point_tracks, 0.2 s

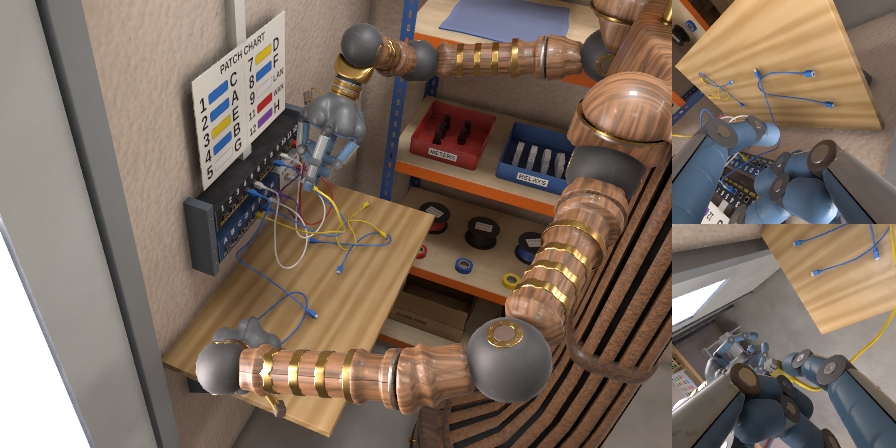R -48 -90 1259, -35 90 26, 93 37 -4, 0, tips 0 20 147, 11 1 180, 0 -24 108, -17 -1 183. L -152 245 1208, 6 10 99, -14 99 -9, 0, tips 0 -21 147, 20 0 179, 0 25 105, -20 0 179. Base. Camera 1254, 5 -75 -66
0: (331.8, 123.3, 1.228)
1: (306.8, 176.9, 1.259)
2: (315.9, 180.5, 1.258)
3: (0.000, 0.020, 0.147)
4: (0.011, 0.001, 0.180)
5: (0.000, -0.024, 0.108)
6: (-0.017, -0.001, 0.183)
10: (244.7, 354.7, 1.088)
11: (256.7, 353.1, 1.207)
12: (258.3, 342.9, 1.208)
13: (0.000, -0.021, 0.147)
14: (0.020, 0.000, 0.179)
15: (0.000, 0.025, 0.105)
16: (-0.020, 0.000, 0.179)
base: (0.000, 0.000, 0.000)

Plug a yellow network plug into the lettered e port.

0: (331.2, 138.4, 1.242)
1: (308.7, 191.7, 1.276)
2: (317.8, 194.8, 1.275)
3: (0.000, 0.026, 0.140)
4: (-0.003, 0.000, 0.173)
5: (0.000, -0.026, 0.113)
6: (-0.004, 0.000, 0.176)
10: (244.8, 354.7, 1.088)
11: (256.7, 353.2, 1.206)
12: (258.3, 342.9, 1.208)
13: (0.000, -0.026, 0.141)
15: (0.000, 0.025, 0.111)
